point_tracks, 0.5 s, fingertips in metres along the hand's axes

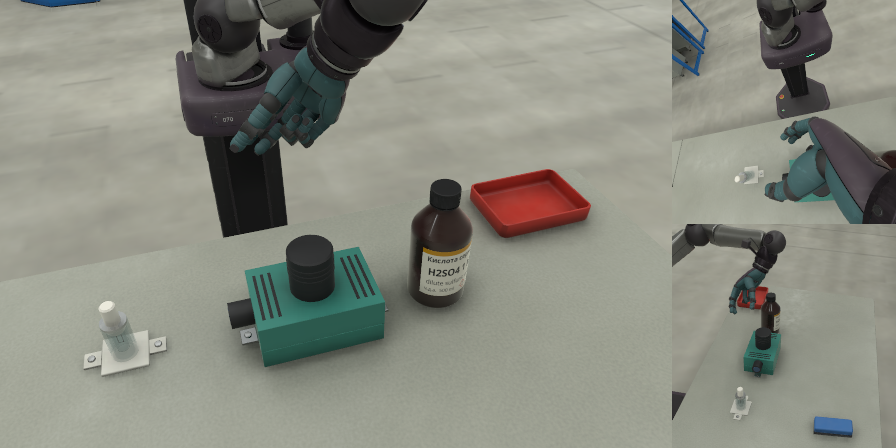R -98 -96 642, -68 72 16, 7 -15 99, 71, tips 15 6 125, 24 91 126, 6 94 125, -10 40 65, -22 39 59. Camera 587, -3 -78 -63
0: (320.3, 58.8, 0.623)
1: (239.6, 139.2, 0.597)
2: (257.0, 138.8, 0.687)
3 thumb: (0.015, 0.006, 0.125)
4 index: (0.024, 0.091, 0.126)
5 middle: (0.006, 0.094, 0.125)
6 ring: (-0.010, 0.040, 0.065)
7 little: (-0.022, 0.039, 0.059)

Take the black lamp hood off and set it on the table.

0: (286.5, 35.0, 0.617)
1: (217.8, 131.2, 0.599)
2: (282.5, 145.7, 0.684)
3 thumb: (0.015, -0.003, 0.124)
4 index: (0.024, 0.097, 0.126)
5 middle: (0.006, 0.096, 0.125)
6 ring: (-0.010, 0.040, 0.066)
7 little: (-0.021, 0.039, 0.059)
